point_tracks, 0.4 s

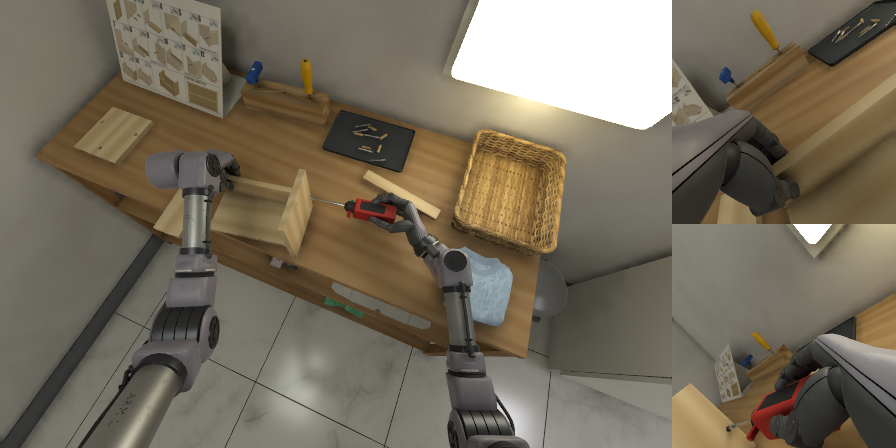R 100 -35 745, -95 -19 23, 25 -92 29, 30, tips 10 25 123, 22 65 124, 5 75 127, -13 72 122, -32 66 110. L -285 -117 808, 2 41 91, -27 88 -39, 9, tips 15 -33 124, 21 -57 124, 5 -57 124, -12 -58 120, -30 -56 109. Base. Head 0 66. Camera 1527, 0 -41 -91
0: (422.5, 218.1, 0.718)
1: (372.1, 218.4, 0.738)
2: (376.3, 200.5, 0.752)
3: (0.010, 0.025, 0.123)
4: (0.022, 0.065, 0.124)
5: (0.005, 0.075, 0.127)
6: (-0.013, 0.072, 0.122)
7: (-0.032, 0.066, 0.110)
10: (214.2, 153.3, 0.699)
11: (229.4, 185.0, 0.802)
12: (233.5, 176.5, 0.813)
13: (0.015, -0.033, 0.124)
14: (0.021, -0.057, 0.124)
15: (0.005, -0.057, 0.124)
16: (-0.012, -0.058, 0.120)
17: (-0.030, -0.056, 0.109)
base: (0.000, 0.000, 0.000)
head: (0.000, 1.150)

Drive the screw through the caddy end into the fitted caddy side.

0: (422.3, 216.6, 0.718)
1: (372.5, 214.7, 0.738)
2: (375.2, 202.8, 0.751)
3: (0.013, 0.067, 0.104)
4: (0.021, 0.048, 0.118)
5: (0.005, 0.052, 0.118)
6: (-0.013, 0.062, 0.119)
7: (-0.032, 0.062, 0.109)
10: (214.5, 153.2, 0.699)
11: (230.1, 183.7, 0.804)
12: (233.1, 177.7, 0.812)
13: (0.023, -0.079, 0.097)
14: (0.019, -0.036, 0.114)
15: (0.005, -0.043, 0.116)
16: (-0.012, -0.055, 0.118)
